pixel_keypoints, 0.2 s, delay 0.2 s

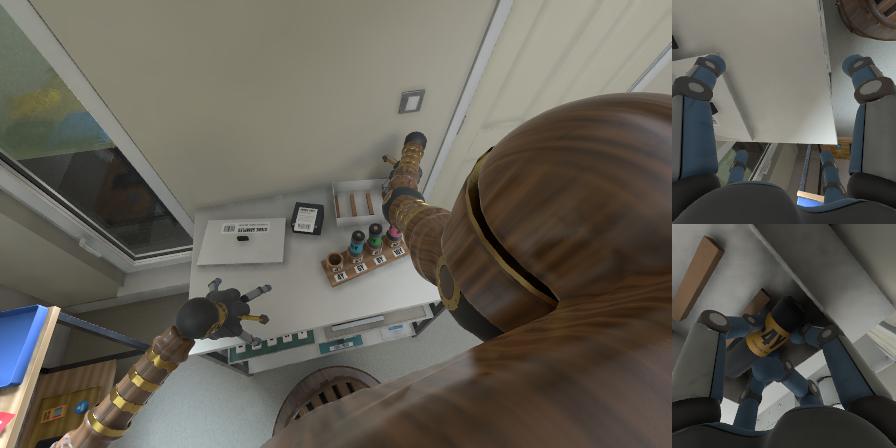R 288 -136 1253, 0 56 83, 100 -7 5, 5, tips 0 -50 181, 23 2 179, 0 -26 114, -23 2 179. L -299 263 846, -6 25 97, 61 77 -17, 195, tips 0 110 179, 110 0 179, 0 -110 179, -110 0 179. Base. Camera 1000, 0 -56 -83

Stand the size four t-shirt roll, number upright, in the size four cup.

R573412452564441459567440459t500506499i499497499m500500500r501498500 L388631500421673500382585500 B500500500
